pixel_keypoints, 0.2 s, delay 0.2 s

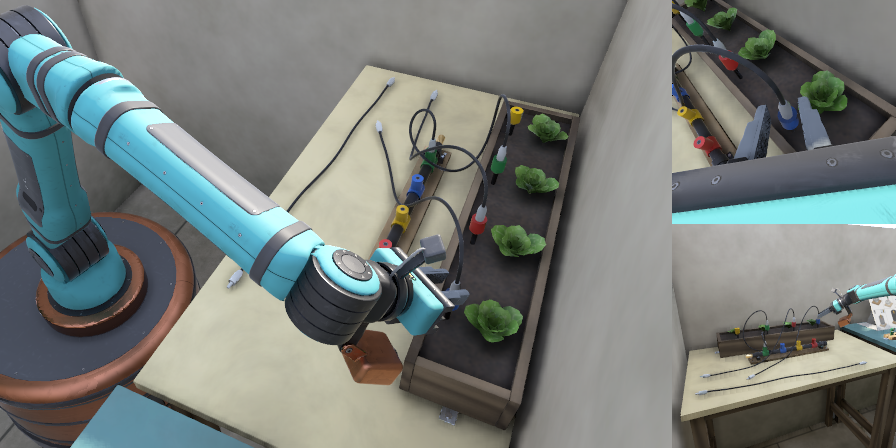R 155 86 735, 71 4 70, 54 61 -58, 32. Camera 762, 0 -68 -74

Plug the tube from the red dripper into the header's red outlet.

R542497456582497470614513463
